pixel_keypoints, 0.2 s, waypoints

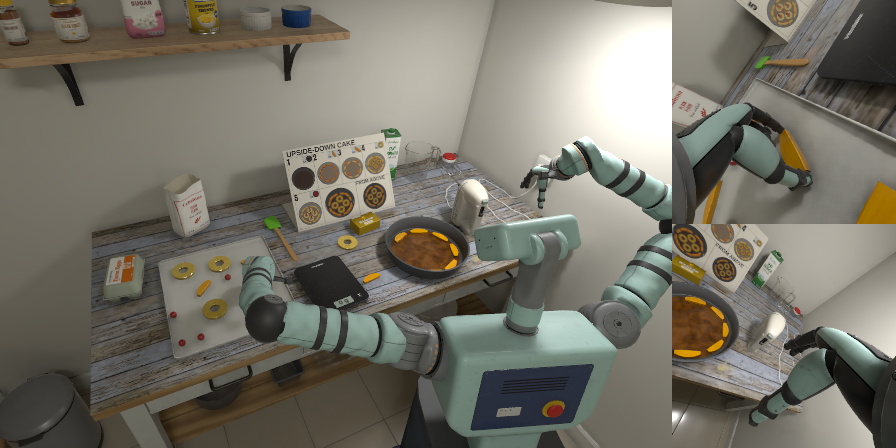R 552 -82 1131, -3 78 62, -9 -62 78, 81, tips 13 -10 103, 18 89 104, 3 90 105. L -218 200 1256, -3 78 62, 20 62 -76, 40, tips 12 -3 105, 12 -74 106, 6 -36 60. Base. Camera 964, 4 -78 -62

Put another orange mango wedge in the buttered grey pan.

R709399500 L427548494431599499429583490t500492500i500508500m500500497 B500500500
